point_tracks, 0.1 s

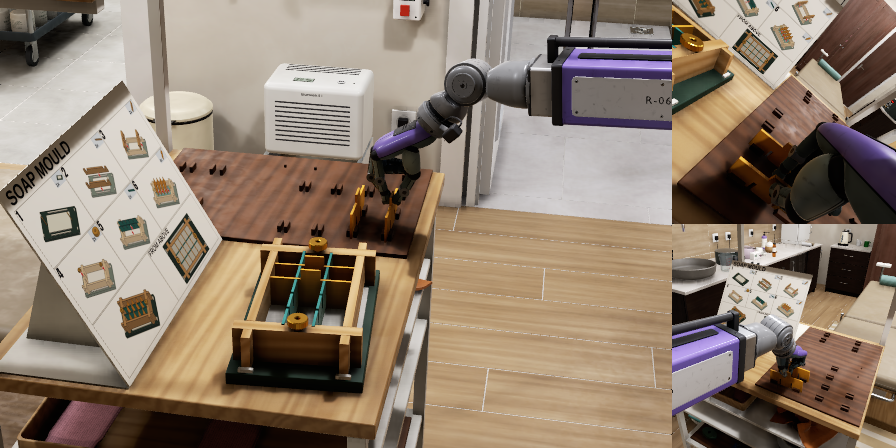R 92 -45 1828, -2 89 45, -98 -10 16, 1, tips 16 41 121, 21 56 121, 4 57 121, -8 31 78, -18 32 70. Base. Camera 851, 1 -89 -45
0: (394.3, 126.9, 1.774)
1: (397.8, 196.0, 1.827)
2: (385.1, 194.7, 1.830)
3: (0.016, 0.041, 0.121)
4: (0.021, 0.056, 0.121)
5: (0.004, 0.057, 0.121)
6: (-0.008, 0.031, 0.078)
7: (-0.018, 0.032, 0.070)
base: (0.000, 0.000, 0.000)

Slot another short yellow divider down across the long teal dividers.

0: (394.3, 127.0, 1.774)
1: (397.5, 196.0, 1.827)
2: (385.3, 194.8, 1.830)
3: (0.016, 0.048, 0.119)
4: (0.021, 0.054, 0.120)
5: (0.004, 0.054, 0.120)
6: (-0.009, 0.031, 0.078)
7: (-0.018, 0.032, 0.071)
